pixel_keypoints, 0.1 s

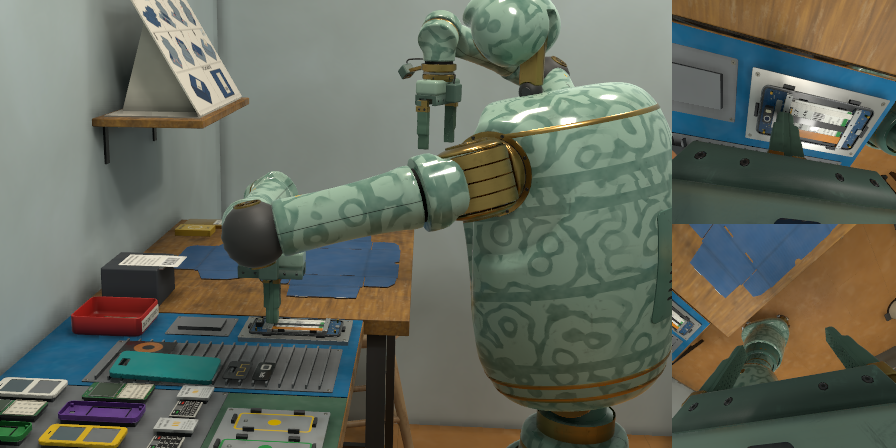R 202 -170 1859, -1 97 23, 52 -19 83, 110. L -110 159 1604, -1 97 24, 100 3 -9, 0. Base. Camera 548, 1 -97 -23

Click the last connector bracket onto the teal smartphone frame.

R601284500 L435543502442643502430642502 B500500500
